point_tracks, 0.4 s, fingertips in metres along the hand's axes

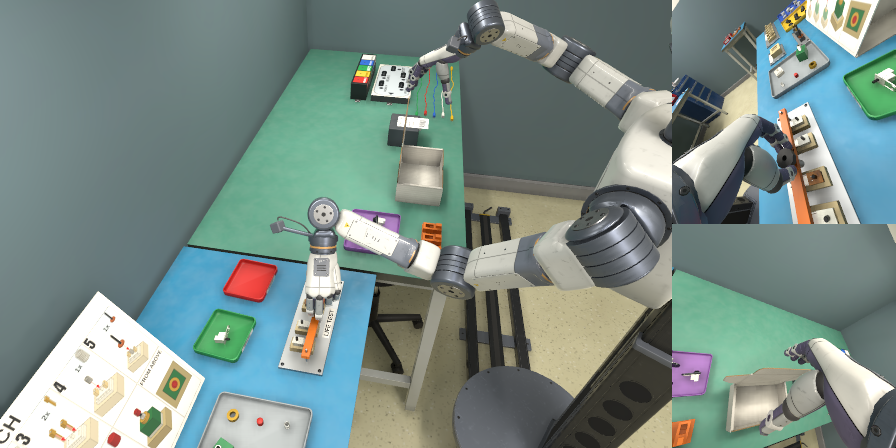R 244 -344 1141, 0 74 67, -76 -44 48, 96, tips 15 -12 123, 21 106 124, 4 106 125, -13 107 122, -28 104 102. L -46 189 1007, -1 73 69, 1 -69 73, 23, tips 15 -28 124, 23 -64 125, 6 -66 125, -10 -43 56, -22 -42 51. Camera 886, 0 -74 -67
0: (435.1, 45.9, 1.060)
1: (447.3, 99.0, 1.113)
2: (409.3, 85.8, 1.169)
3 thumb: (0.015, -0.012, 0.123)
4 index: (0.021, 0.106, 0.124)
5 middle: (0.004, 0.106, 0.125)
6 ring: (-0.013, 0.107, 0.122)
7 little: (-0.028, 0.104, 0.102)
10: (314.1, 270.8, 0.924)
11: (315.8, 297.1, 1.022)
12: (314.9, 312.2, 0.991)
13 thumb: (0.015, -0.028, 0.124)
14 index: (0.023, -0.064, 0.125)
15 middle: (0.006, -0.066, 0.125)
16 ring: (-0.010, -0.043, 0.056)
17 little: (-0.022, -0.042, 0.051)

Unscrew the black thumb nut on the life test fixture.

0: (435.3, 45.8, 1.059)
1: (447.5, 99.0, 1.111)
2: (409.5, 85.8, 1.167)
10: (314.5, 270.2, 0.924)
11: (312.3, 300.5, 1.014)
12: (319.3, 309.1, 0.996)
14 index: (0.023, -0.065, 0.125)
16 ring: (-0.011, -0.043, 0.056)
